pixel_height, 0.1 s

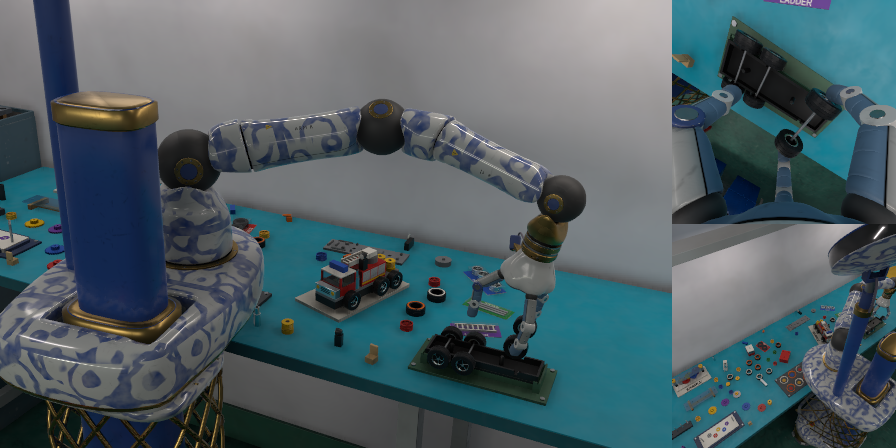R 309 655 1133, -22 97 10, 88 24 -41, 104, tips 0 -60 147, 52 30 147, -52 30 147. Base. Camera 757, 1 39 92, 100 -2 0

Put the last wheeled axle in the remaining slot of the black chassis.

R507336081500500499498t500500500i498500500m502500500 B500500500
